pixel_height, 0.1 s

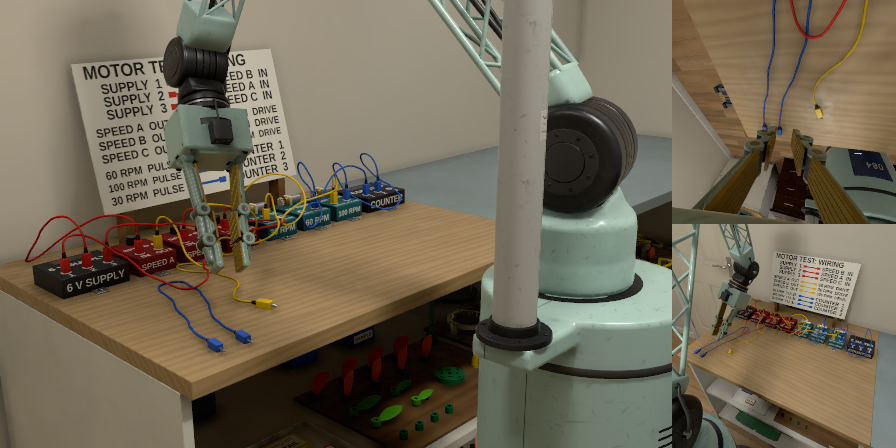R -174 387 1201, 19 81 -55, 85 15 50, 30. Camera 489, -1 27 96, 100 2 0

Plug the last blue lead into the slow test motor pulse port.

R223271087488491487500
